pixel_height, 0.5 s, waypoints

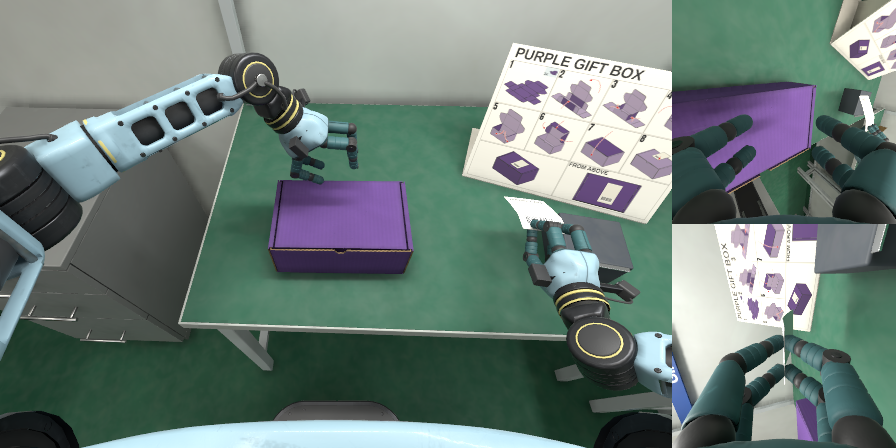R 359 478 296, 14 25 96, -7 97 -24, 0, tips 19 -6 131, 19 6 130, -19 6 130, -19 -5 130. L 3 457 422, 57 82 1, 82 -57 -3, 60, tips 19 38 120, 19 -38 120, -19 -38 120, -19 38 120. Base. Head 0 57. Camera 641, 0 84 54, 100 0 0

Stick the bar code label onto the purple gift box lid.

R452206182502493499501t500510495i500486493m500487493r500516491 L337166184500500500499t500500500i500500500m500500500r500500500 B500500500
